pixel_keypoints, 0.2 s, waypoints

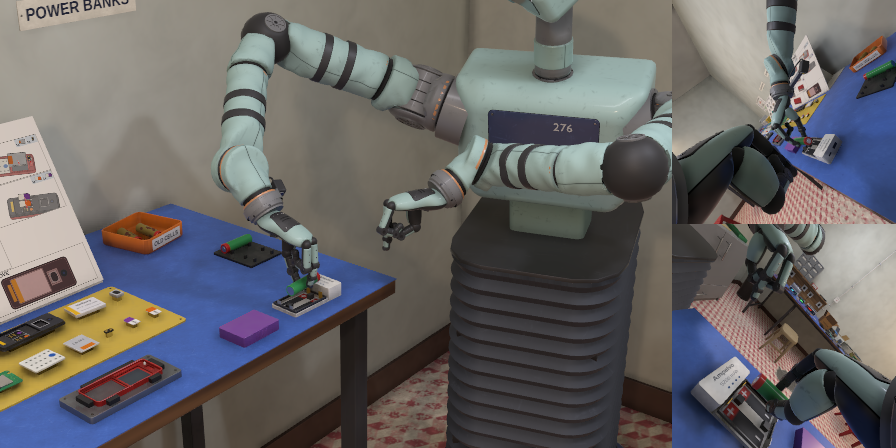R -52 88 1537, 11 95 30, 74 12 -66, 6, tips 13 26 105, 14 51 106, 6 38 53. L 82 34 1563, -37 91 19, 83 24 50, 0, tips 18 -37 67, 15 -38 104, 5 -36 62. Base. Camera 1529, -1 -93 -38

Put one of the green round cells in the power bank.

R457473501461580499470583501t502515496i501485495m500499501 L578428501555532500545528500t500499500i500499501m500500500 B500499501
